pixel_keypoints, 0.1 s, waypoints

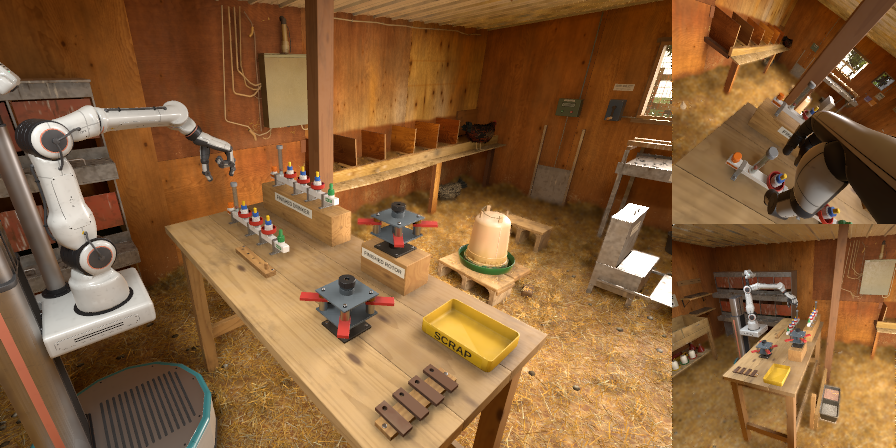R -480 -206 1465, 3 90 44, 78 -30 56, 45, tips 22 21 176, 21 111 176, 9 62 106, -14 57 93, -30 55 84. Base. Camera 1522, 0 -91 -41

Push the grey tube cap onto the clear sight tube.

R371378477367426475385420481t500500500i500501500m500500500r500500499l500500500 B500500500
